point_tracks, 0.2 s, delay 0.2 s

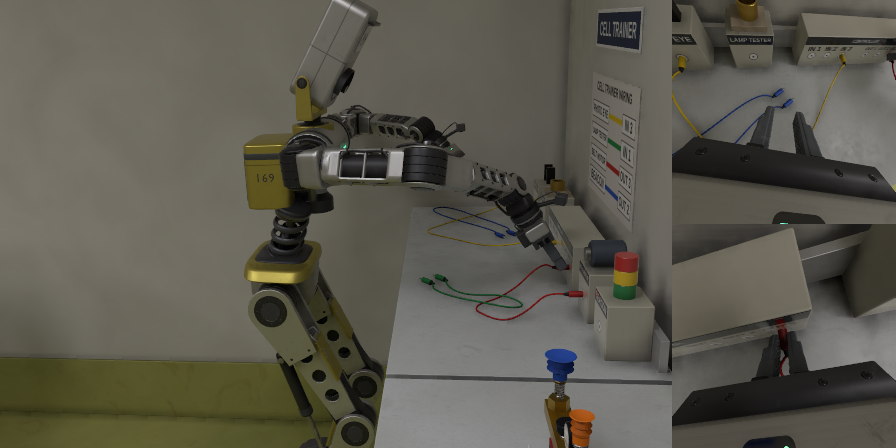R 510 89 1597, 59 80 14, -15 28 -95, 12. L 388 -122 2005, 67 73 -14, -47 26 -84, 28. Base. Camera 600, -5 -96 -27
0: (530.1, 220.1, 1.581)
1: (558.0, 259.9, 1.613)
2: (560.2, 264.5, 1.582)
10: (441.8, 150.5, 2.022)
11: (468.4, 182.2, 1.985)
12: (473.4, 178.7, 2.025)
base: (0.000, 0.000, 0.000)

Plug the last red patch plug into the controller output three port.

0: (528.0, 220.7, 1.581)
1: (557.0, 260.8, 1.607)
2: (558.3, 263.7, 1.588)
10: (442.3, 150.6, 2.022)
11: (468.7, 182.4, 1.985)
12: (473.8, 178.9, 2.025)
base: (0.000, 0.000, 0.001)
